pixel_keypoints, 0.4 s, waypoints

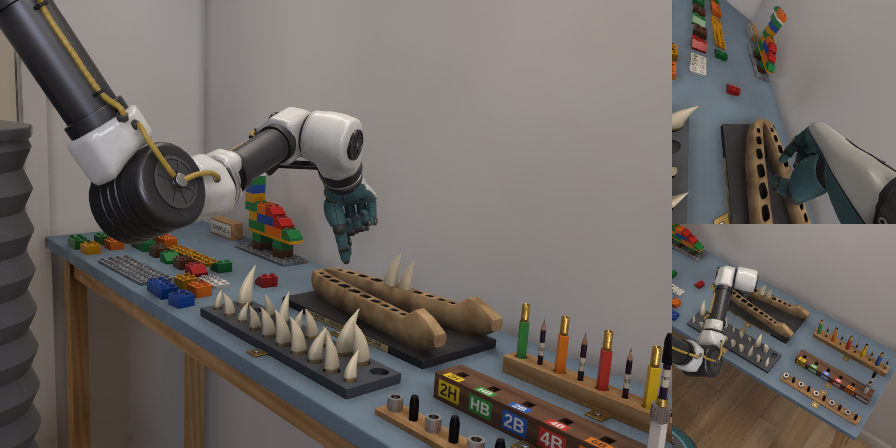R 16 44 1189, 12 96 25, 10 -26 96, 9, tips 15 30 124, 15 64 125, 7 43 70, -10 41 64, -21 39 57. Base. Camera 1195, 4 -98 -20

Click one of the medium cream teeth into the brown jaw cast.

R477441468488554480481547474t499501499i500499500m500500503r500500501l500500502 B500500500
